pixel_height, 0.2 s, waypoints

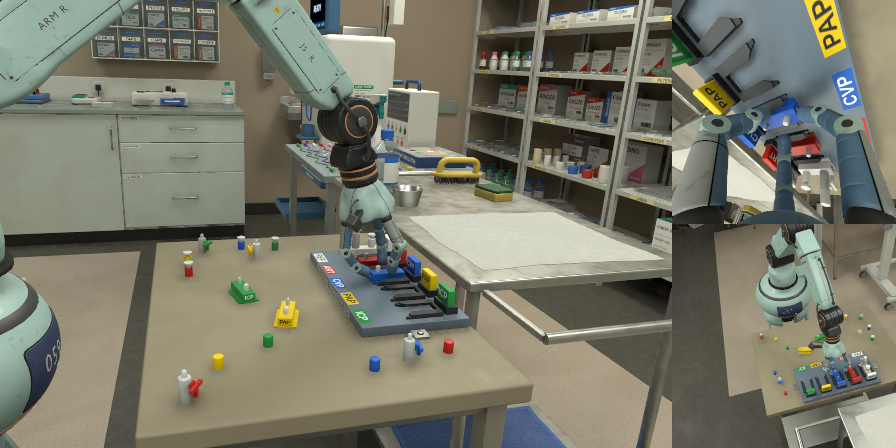R 86 327 889, 26 96 8, -69 13 71, 35, tips 0 -26 146, 22 13 146, -22 13 146. Base. Camera 374, 1 28 96, 100 -4 0

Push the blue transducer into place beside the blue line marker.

R369258061501511504507t500497500i503502500m497502500 B500500500
